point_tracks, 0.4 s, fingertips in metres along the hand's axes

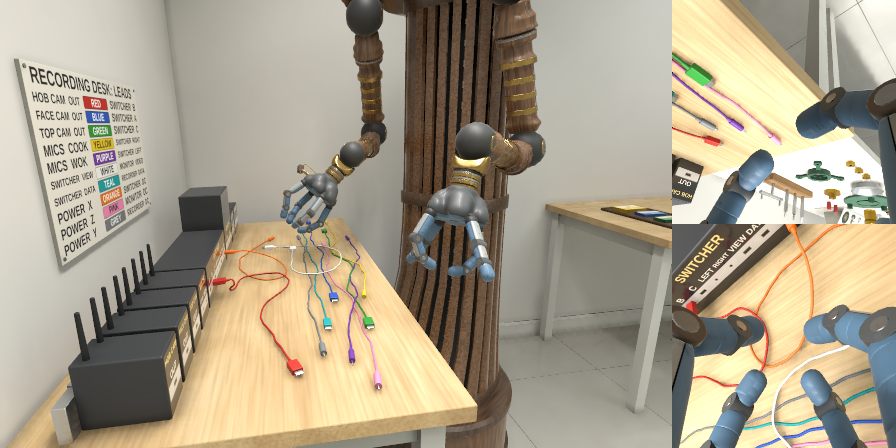R -132 -9 1248, -65 75 -8, 68 63 38, 51, tips 0 -36 179, 36 0 179, 0 35 179, -36 0 179. L 216 99 821, -27 96 -6, 92 28 27, 33, tips 0 26 163, 143 0 160, 0 -26 163, -144 0 159. Base. Camera 436, -3 -97 -25
0: (318.0, 191.5, 1.258)
1: (284.5, 212.8, 1.235)
2: (300.9, 227.3, 1.262)
3 thumb: (0.000, -0.036, 0.179)
4 index: (0.036, 0.000, 0.179)
5 middle: (0.000, 0.035, 0.179)
6 ring: (-0.036, 0.000, 0.179)
10: (455.0, 215.1, 0.828)
11: (450.9, 274.2, 0.828)
12: (429.0, 267.8, 0.813)
13 thumb: (0.000, 0.026, 0.163)
14 index: (0.143, 0.000, 0.160)
15 middle: (0.000, -0.026, 0.163)
16 ring: (-0.144, 0.000, 0.159)
base: (0.000, 0.000, 0.000)

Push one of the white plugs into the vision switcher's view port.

0: (307.6, 195.2, 1.292)
1: (279.7, 222.2, 1.284)
2: (297.3, 230.9, 1.322)
10: (454.9, 215.0, 0.828)
11: (450.8, 274.1, 0.828)
12: (428.9, 267.7, 0.814)
14 index: (0.147, 0.000, 0.156)
16 ring: (-0.146, 0.000, 0.158)
base: (0.000, 0.000, 0.001)
